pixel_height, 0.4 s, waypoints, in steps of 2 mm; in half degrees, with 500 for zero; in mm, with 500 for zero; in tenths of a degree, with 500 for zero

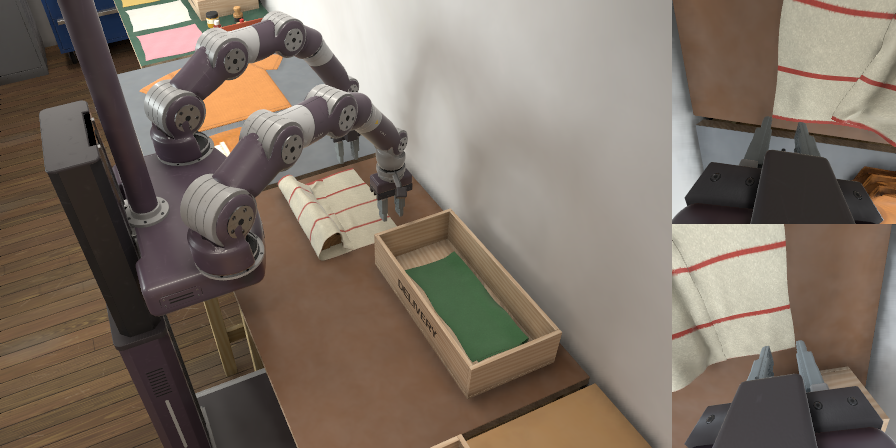R 77 1061 1234, 0 100 0, 92 0 39, 35. L -32 1064 1496, -1 100 -1, -92 -1 -38, 35. Base. Camera 1923, -4 66 75, 100 6 0

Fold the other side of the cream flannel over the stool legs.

R388226408500500500500 L346168407500500500500 B500500500
